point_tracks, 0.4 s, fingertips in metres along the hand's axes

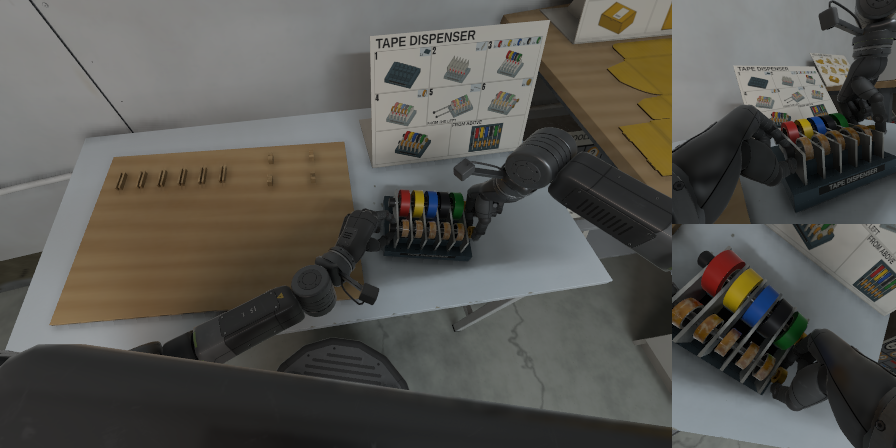R 293 13 636, 0 85 52, 3 -52 85, 10, tips 16 29 124, 15 63 125, 6 45 63, -10 43 56, -22 42 51. L 117 7 639, 71 -5 71, -6 99 13, 8, tips 15 -30 124, 15 -61 125, 6 -45 62, -10 -42 56, -22 -42 51. Base. Head 7 58. Camera 621, -1 -50 -87
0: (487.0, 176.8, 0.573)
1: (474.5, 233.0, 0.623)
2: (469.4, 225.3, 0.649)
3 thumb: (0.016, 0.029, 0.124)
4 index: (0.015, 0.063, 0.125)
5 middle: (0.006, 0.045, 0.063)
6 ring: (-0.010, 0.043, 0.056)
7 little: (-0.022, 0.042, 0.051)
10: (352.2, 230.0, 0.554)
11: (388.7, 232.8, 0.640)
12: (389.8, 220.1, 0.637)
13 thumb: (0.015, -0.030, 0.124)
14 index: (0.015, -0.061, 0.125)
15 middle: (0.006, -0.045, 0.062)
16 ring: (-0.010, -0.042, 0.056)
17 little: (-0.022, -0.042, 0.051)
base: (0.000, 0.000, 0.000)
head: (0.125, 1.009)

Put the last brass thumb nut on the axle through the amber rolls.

0: (485.2, 175.4, 0.579)
1: (473.3, 231.3, 0.627)
2: (469.7, 226.7, 0.645)
3 thumb: (0.017, 0.043, 0.120)
4 index: (0.017, 0.050, 0.121)
6 ring: (-0.011, 0.042, 0.056)
7 little: (-0.021, 0.041, 0.051)
10: (352.7, 236.1, 0.556)
11: (389.7, 232.3, 0.641)
12: (390.6, 223.3, 0.637)
13 thumb: (0.016, -0.044, 0.120)
14 index: (0.017, -0.047, 0.121)
head: (0.122, 1.008)
